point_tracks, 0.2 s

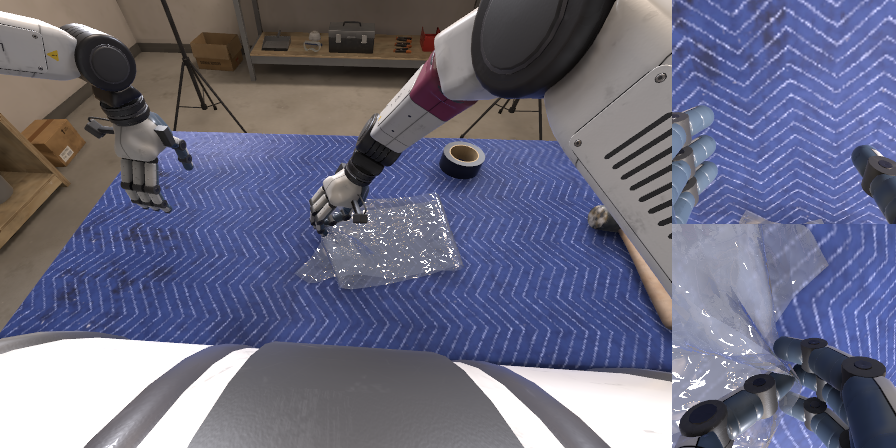R -28 -1 653, -46 63 63, -83 -8 -55, 0, tips 0 -2 142, 23 2 144, 0 14 148, -23 2 144. L -330 -82 577, 0 62 78, 21 -77 61, 100, tips 0 60 145, 23 -58 146, 0 -58 146, -23 -58 146. Camera 579, 0 -62 -79
0: (349.0, 185.0, 0.578)
1: (326.6, 222.7, 0.659)
2: (319.1, 222.1, 0.648)
3: (0.000, -0.002, 0.142)
4: (0.023, 0.002, 0.144)
5: (0.000, 0.014, 0.148)
6: (-0.023, 0.002, 0.144)
10: (139.0, 129.6, 0.482)
11: (186.3, 162.8, 0.613)
12: (153.1, 203.6, 0.540)
13: (0.000, 0.060, 0.145)
14: (0.023, -0.058, 0.146)
15: (0.000, -0.058, 0.146)
16: (-0.023, -0.058, 0.146)

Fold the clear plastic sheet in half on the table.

0: (349.0, 185.0, 0.578)
1: (328.6, 222.9, 0.662)
2: (317.0, 221.9, 0.645)
3: (0.000, -0.016, 0.145)
4: (0.023, 0.014, 0.147)
5: (0.000, 0.014, 0.147)
6: (-0.023, 0.014, 0.146)
10: (139.2, 129.6, 0.483)
11: (186.5, 162.8, 0.613)
12: (153.3, 203.6, 0.540)
14: (0.023, -0.058, 0.147)
15: (0.000, -0.058, 0.147)
16: (-0.023, -0.058, 0.147)
